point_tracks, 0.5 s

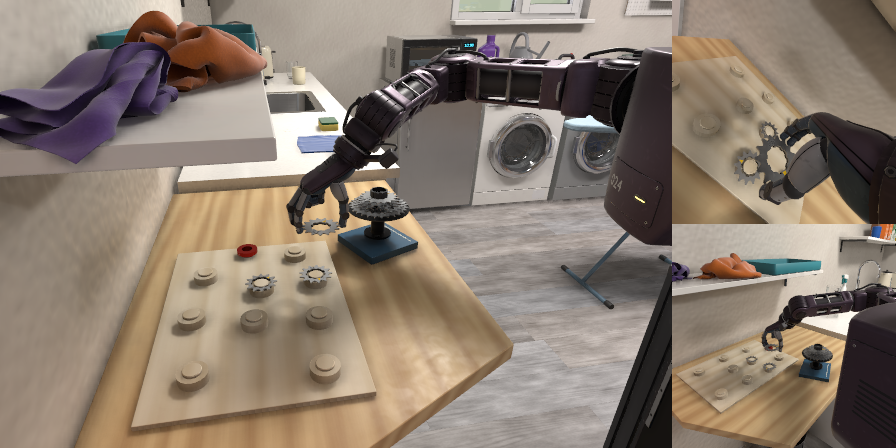R -25 -1 763, -2 90 44, -97 9 -22, 61, tips 13 3 104, 20 77 105, 5 76 105, -8 35 51, -18 34 46. Base. Camera 1335, 0 -90 -44
0: (320.3, 154.3, 0.710)
1: (343.3, 220.5, 0.772)
2: (296.3, 224.6, 0.754)
3: (0.013, 0.003, 0.104)
4: (0.020, 0.077, 0.105)
5: (0.005, 0.076, 0.105)
6: (-0.008, 0.035, 0.051)
7: (-0.018, 0.034, 0.046)
base: (0.000, 0.000, 0.000)

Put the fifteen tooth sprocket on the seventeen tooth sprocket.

0: (364.4, 124.2, 0.784)
1: (379.5, 189.8, 0.832)
2: (344.3, 186.5, 0.844)
3: (0.013, 0.008, 0.105)
4: (0.020, 0.075, 0.106)
5: (0.005, 0.073, 0.105)
6: (-0.008, 0.035, 0.050)
